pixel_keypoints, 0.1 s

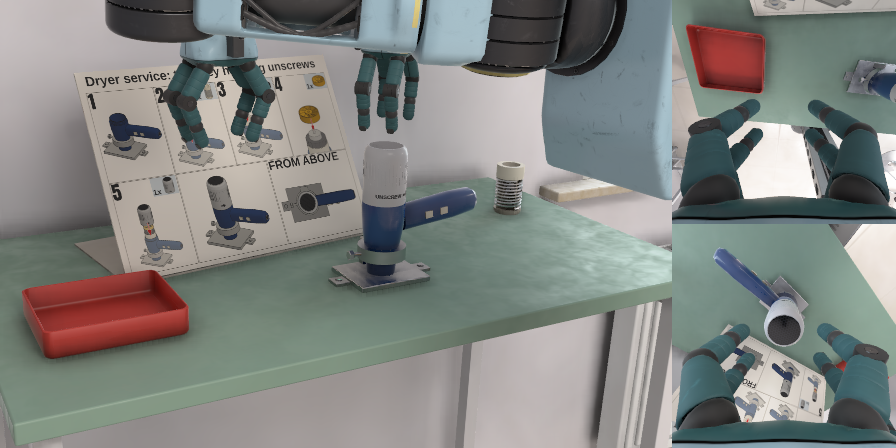R 68 -146 1220, -3 95 32, -32 29 -90, 69, tips 19 -43 131, 19 42 131, -19 42 131, -19 -43 131. L -137 -111 1081, -3 95 32, 83 -16 54, 49, tips 19 33 131, 19 -33 131, -19 -33 131, -19 33 131. Base. Camera 477, 3 -95 -32

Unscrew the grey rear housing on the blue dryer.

R554207501560334503541353500t500500500i500501500m500501500r500499500 L383205500412354501355363499t500500500i500499501m500499501r500499500 B500500500
